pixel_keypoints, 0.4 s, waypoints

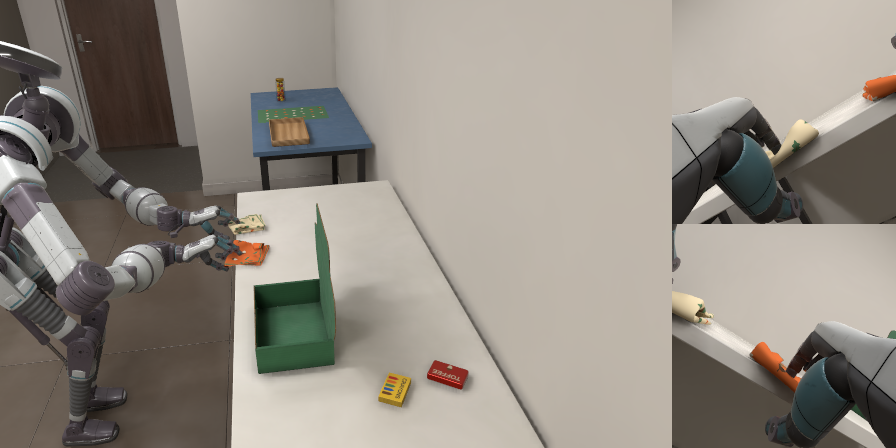R -385 131 2034, 75 53 40, 65 -71 -27, 37, tips 21 20 153, 21 100 155, 9 54 93. L -420 25 2231, 74 54 41, -66 71 24, 37, tips 22 -20 153, 21 -99 155, 9 -55 93. Base. Camera 1041, -3 -88 -47

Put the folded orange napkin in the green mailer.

R365527499390557498397543499t500508499i501491500m500500498 L369484499391512498398499499t500493500i501508500m500501498 B500500500
